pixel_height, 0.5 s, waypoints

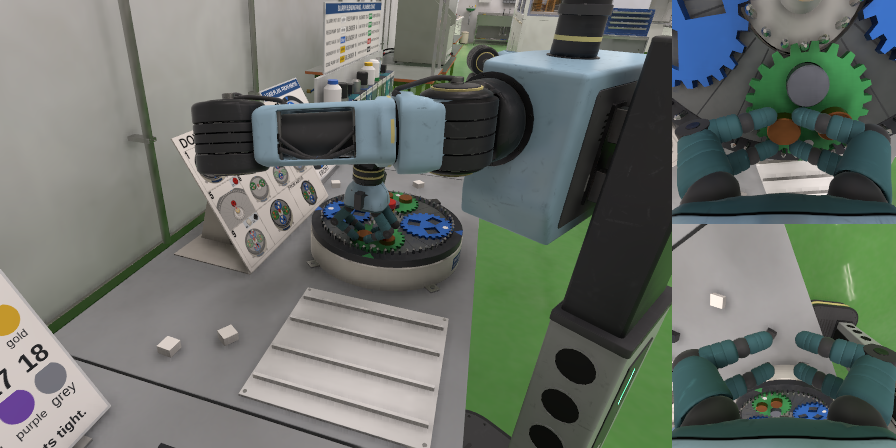R 358 348 1104, 0 100 0, 73 0 -68, 19, tips 19 -17 109, 19 18 109, -19 17 109, -19 -17 109. L 69 440 759, 0 100 0, 90 0 -43, 12, tips 19 14 108, 19 -14 108, -19 -13 108, -19 13 108. Base. Camera 503, 1 47 88, 100 -3 0

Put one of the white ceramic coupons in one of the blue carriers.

R466147155500500500501t500500500i500500500m500500500r500500500 L363235076500500500506t500503501i500496501m500496501r500504501 B500500500
